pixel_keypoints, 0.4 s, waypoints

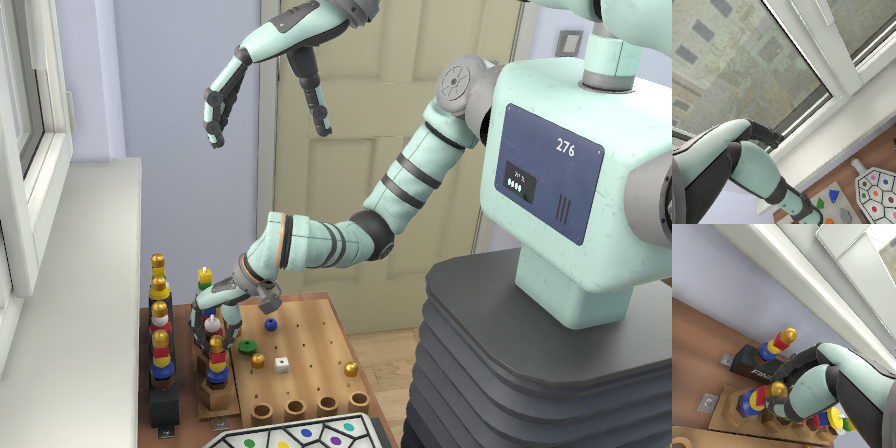R -177 174 915, -7 89 44, -98 -13 12, 15, tips 13 25 104, 21 53 105, 5 53 105. L -57 -85 548, -8 89 45, 92 -11 37, 81, tips 13 10 103, 18 -89 104, 3 -90 105. Base. Camera 705, 8 -89 -45

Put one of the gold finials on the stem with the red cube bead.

R380571498387677497375670501t502512496i499494498m500495498 L439146500487353500379361500 B500500500
